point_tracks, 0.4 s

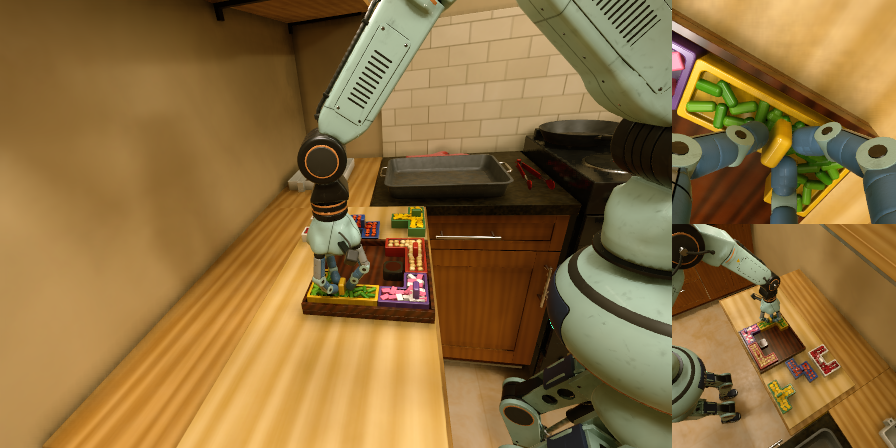R 6 113 592, 10 87 48, -98 0 21, 17, tips 0 -20 146, 12 8 144, -12 7 145. Base. Camera 439, -11 -88 -46
0: (331.3, 227.9, 0.535)
1: (347.4, 282.5, 0.589)
2: (328.8, 281.7, 0.596)
3: (0.000, -0.020, 0.146)
4: (0.012, 0.008, 0.144)
5: (-0.012, 0.007, 0.145)
base: (0.000, 0.000, 0.000)

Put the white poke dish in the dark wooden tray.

0: (330.0, 217.3, 0.528)
1: (347.6, 273.6, 0.580)
2: (326.4, 272.6, 0.590)
3: (0.000, -0.022, 0.146)
4: (0.015, 0.009, 0.144)
5: (-0.015, 0.009, 0.145)
